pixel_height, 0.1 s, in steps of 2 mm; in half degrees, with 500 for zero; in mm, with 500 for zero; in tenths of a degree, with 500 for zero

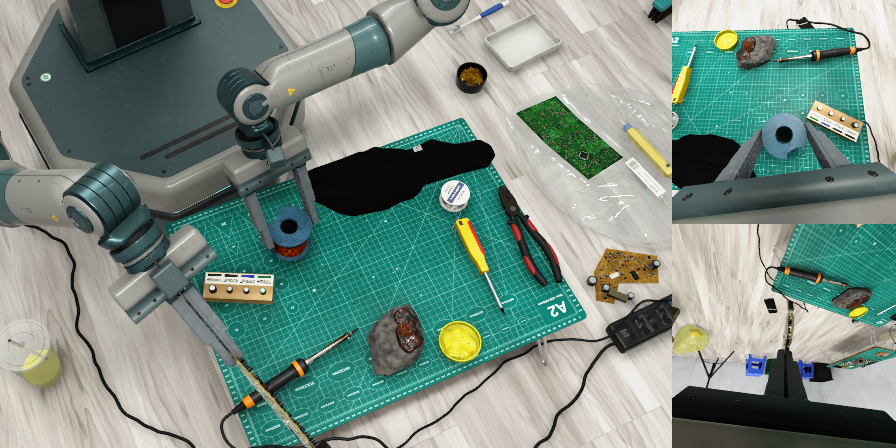R -113 1036 374, 56 66 -50, 74 -13 66, 2. L -48 1226 663, 24 91 -35, -83 0 -56, 76. Base. Camera 1584, 2 88 48, 100 -2 0

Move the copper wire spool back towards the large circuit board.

R229352275499500499498 L332233185500500500490 B500500500
